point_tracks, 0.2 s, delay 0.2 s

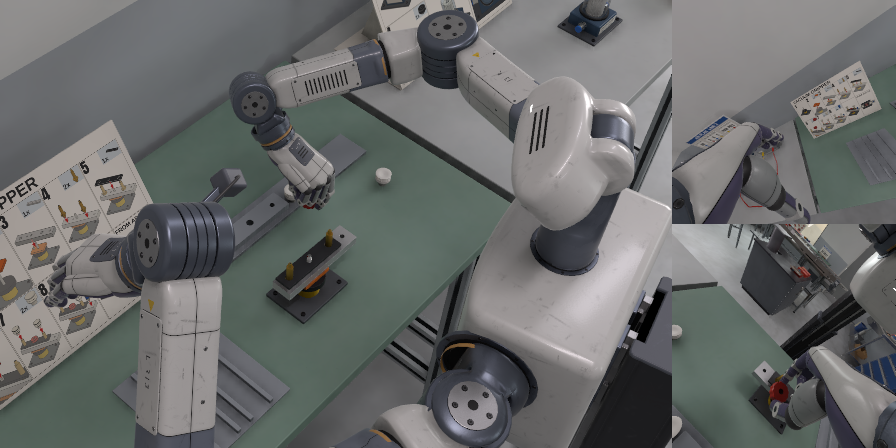R -46 -43 1699, -6 64 77, 88 40 -25, 13, tips 15 27 124, 15 65 126, 7 45 63, -10 43 56, -22 42 51. L -230 88 1068, -6 64 76, 87 41 -27, 96, tips 15 12 123, 21 -106 124, 4 -106 125, -13 -107 122, -28 -104 102. Base. Camera 1435, 6 -64 -76
0: (311.6, 148.8, 1.607)
1: (299.9, 193.9, 1.703)
2: (316.9, 201.5, 1.694)
3: (0.015, 0.027, 0.124)
4: (0.015, 0.065, 0.126)
5: (0.007, 0.045, 0.063)
6: (-0.010, 0.043, 0.056)
7: (-0.022, 0.042, 0.051)
10: (108.0, 234.0, 0.977)
11: (165.2, 328.3, 1.052)
12: (77.6, 281.7, 1.084)
13: (0.015, 0.012, 0.123)
14: (0.021, -0.106, 0.124)
15: (0.004, -0.106, 0.125)
16: (-0.013, -0.107, 0.122)
17: (-0.028, -0.104, 0.102)
base: (0.000, 0.000, 0.000)

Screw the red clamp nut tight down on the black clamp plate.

0: (313.0, 183.4, 1.570)
1: (303.7, 231.6, 1.661)
2: (315.7, 231.7, 1.663)
3: (0.017, 0.045, 0.119)
4: (0.017, 0.048, 0.120)
6: (-0.011, 0.043, 0.056)
7: (-0.021, 0.042, 0.051)
10: (107.8, 233.8, 0.976)
11: (165.1, 328.2, 1.052)
12: (77.5, 281.6, 1.084)
